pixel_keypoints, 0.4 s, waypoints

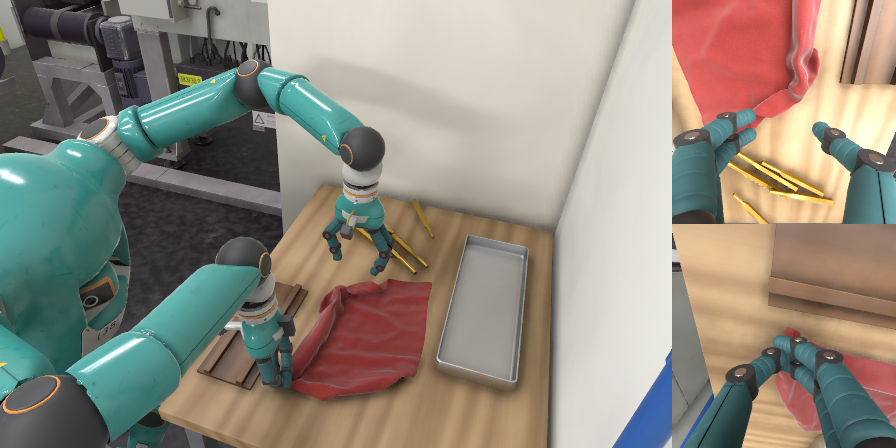R -90 247 801, 15 83 54, 13 -55 82, 0, tips 0 7 141, 12 -3 145, -12 -5 144. L 40 66 945, -1 80 60, -93 -24 30, 60, tips 0 39 145, 12 -38 147, -12 -38 147. Base. Camera 1583, 1 -80 -60

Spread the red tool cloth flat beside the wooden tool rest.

R426648500t500512492i500485491m500489492 L525467507501537507543553506t500500500i500500500m500499500 B500500500
